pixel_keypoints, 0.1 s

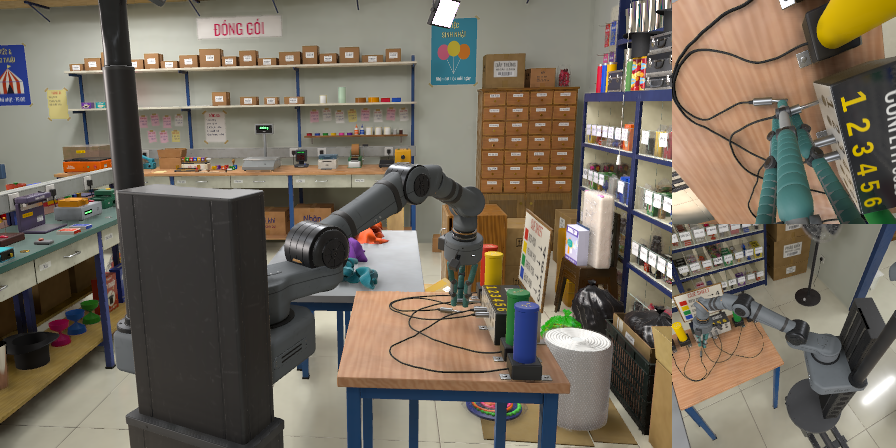R 346 213 1622, 3 90 43, 96 -15 25, 20. Base. Camera 591, -2 -98 -20

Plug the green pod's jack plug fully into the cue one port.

R626556499620613500628610499 B500500500
